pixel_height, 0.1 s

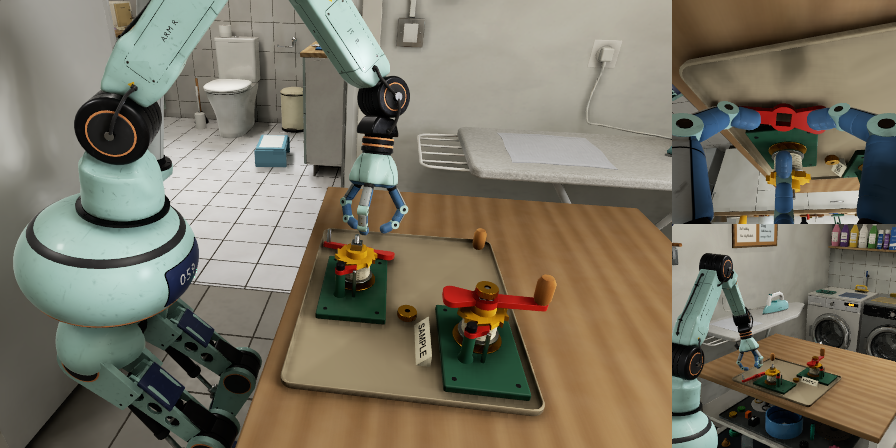R 69 431 762, -9 94 -32, 69 -18 -70, 50, tips 0 -33 134, 28 17 134, -29 16 134. Base. Camera 479, 1 48 88, 100 -2 0

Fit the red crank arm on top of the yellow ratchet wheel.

R366230048500501500500t500501500i500500500m500500500 B500500500
